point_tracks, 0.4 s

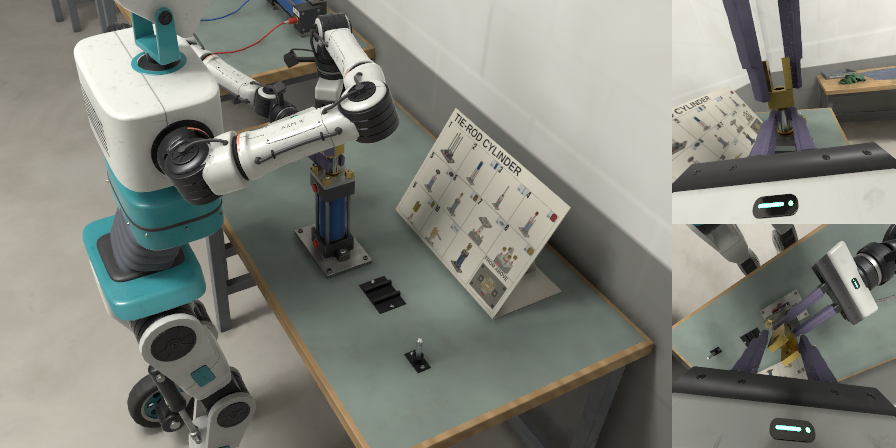R -7 -178 1693, 0 76 65, 18 -64 75, 58. L -6 -137 1729, 60 59 -54, -80 39 -46, 24. Base. Camera 1278, 1 -76 -65
0: (331.6, 91.5, 1.615)
1: (328.2, 150.3, 1.664)
2: (335.0, 130.1, 1.722)
10: (300.7, 132.0, 1.793)
11: (324.2, 164.3, 1.718)
12: (340.2, 157.2, 1.739)
base: (0.000, 0.000, 0.000)

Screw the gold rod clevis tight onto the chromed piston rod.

0: (331.5, 91.4, 1.615)
1: (336.7, 144.0, 1.682)
2: (326.6, 135.8, 1.705)
10: (300.8, 131.8, 1.794)
11: (328.8, 162.1, 1.724)
12: (336.1, 158.9, 1.734)
